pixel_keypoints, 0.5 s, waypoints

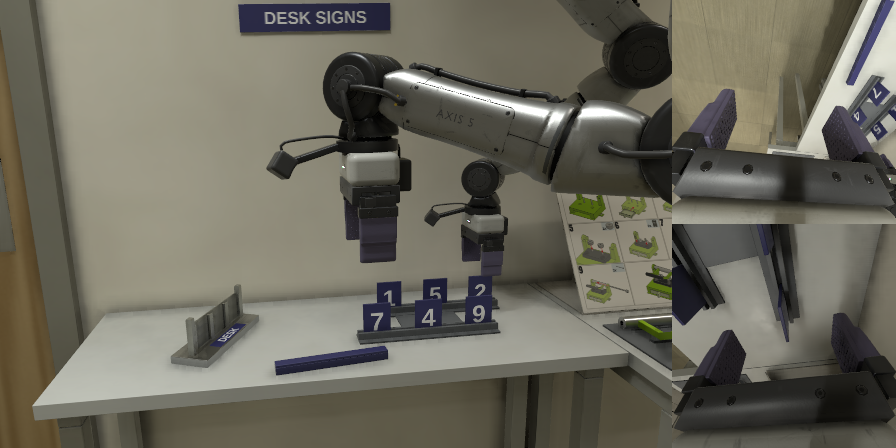R 294 77 1067, 3 98 21, -12 -21 97, 94. L 38 18 619, 3 98 22, -13 -21 97, 94. Base. Camera 413, -3 -98 -22

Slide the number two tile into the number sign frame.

R643487505649581525635564488 L530368500 B500500500
